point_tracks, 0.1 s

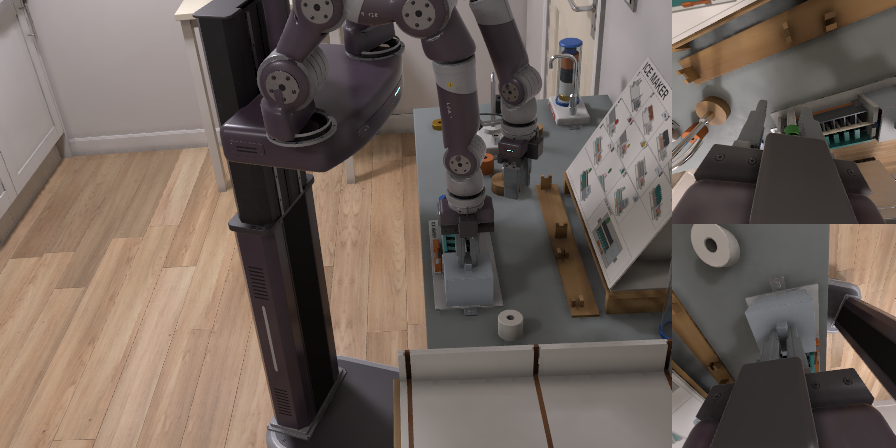R 248 64 1495, 11 83 55, -99 6 11, 13. L 373 -79 1629, 10 83 55, -55 51 -66, 48. Base. Camera 993, -11 -83 -55
0: (465.1, 203.8, 1.428)
1: (475.4, 256.7, 1.493)
2: (457.7, 257.7, 1.497)
10: (517.8, 132.9, 1.563)
11: (509.7, 192.8, 1.607)
12: (522.7, 177.0, 1.652)
base: (0.000, 0.000, 0.000)

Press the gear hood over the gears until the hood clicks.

0: (465.0, 208.5, 1.434)
1: (472.0, 261.2, 1.499)
2: (461.3, 261.8, 1.502)
10: (518.5, 133.1, 1.562)
11: (510.3, 193.0, 1.606)
12: (523.3, 177.2, 1.651)
